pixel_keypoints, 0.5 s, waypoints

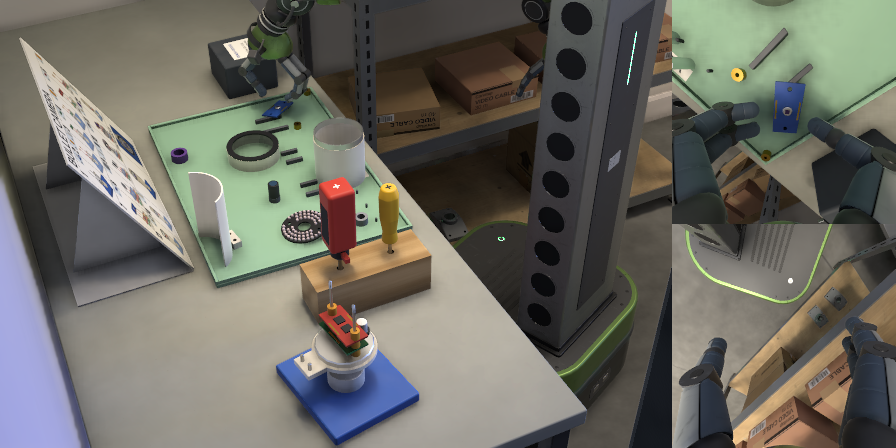R 519 -309 2313, -10 82 57, -95 -25 19, 126, tips 0 -75 146, 12 74 147, -12 74 147. L -116 -250 1892, 9 85 52, -90 -15 41, 48, tips 0 33 131, 12 -32 132, -12 -32 132. Base. Camera 1902, -4 -77 -63

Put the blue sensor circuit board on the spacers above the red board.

R724240500742318500683298500i500500500m500500500 L433239508427321507455326509t500496499i500502499m500502499 B500500500
